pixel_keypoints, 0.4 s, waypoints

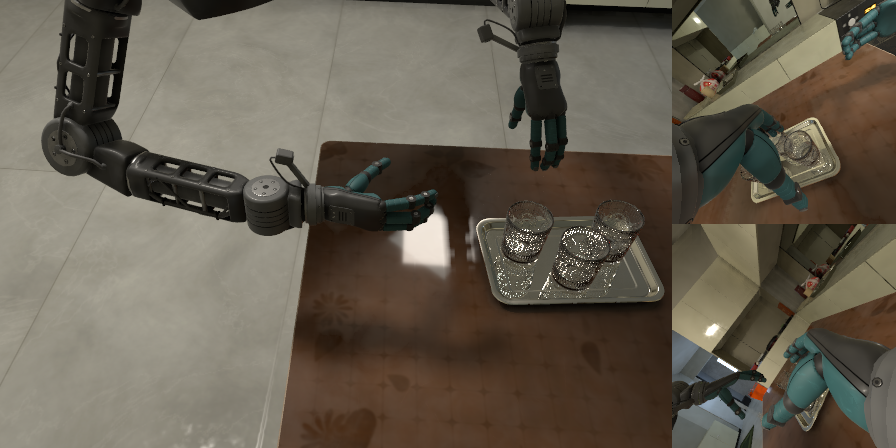R 111 -69 968, 78 -45 43, 62 56 -55, 91, tips 15 -6 124, 21 100 125, 4 100 125, -12 100 122. L 330 -142 1062, 1 70 72, -17 -70 69, 96, tips 16 11 123, 21 -105 124, 4 -106 126, -13 -106 122. Base. Camera 1623, 0 -69 -72

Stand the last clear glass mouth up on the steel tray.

R510484500545408500593462500t500500500i500500501m500500500r500500501 L690273515663332513687392515t500500500i499500501m500500500r500500500 B500500500
